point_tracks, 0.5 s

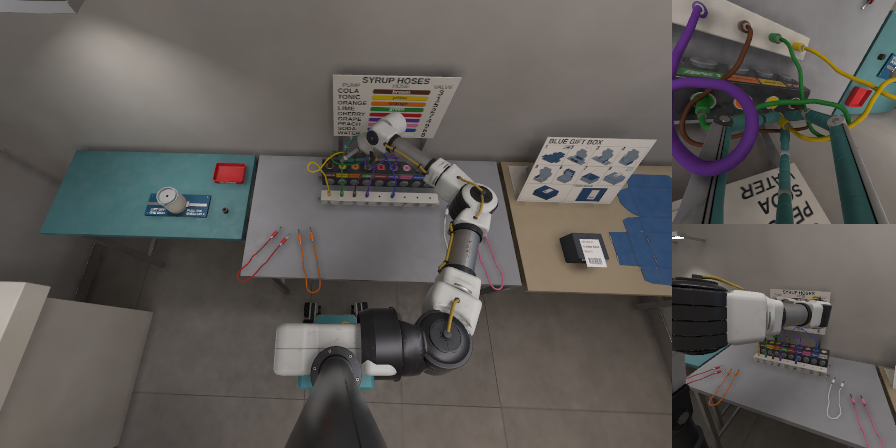R 38 -274 1179, -50 16 85, -81 -44 -39, 11, tips 0 -12 198, 9 2 199, -12 9 199. Base. Head 0 68. Camera 1169, 0 -37 -93
0: (360.7, 146.0, 1.076)
1: (347.1, 159.2, 1.185)
2: (341.3, 155.3, 1.173)
3: (0.000, -0.012, 0.198)
4: (0.009, 0.002, 0.199)
5: (-0.012, 0.009, 0.199)
base: (0.000, 0.000, 0.000)
head: (0.001, 1.186)

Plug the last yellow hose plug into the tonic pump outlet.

0: (359.9, 147.7, 1.074)
1: (345.8, 159.1, 1.182)
2: (342.1, 156.2, 1.175)
3: (0.000, -0.002, 0.195)
4: (-0.007, -0.004, 0.193)
5: (0.004, -0.003, 0.193)
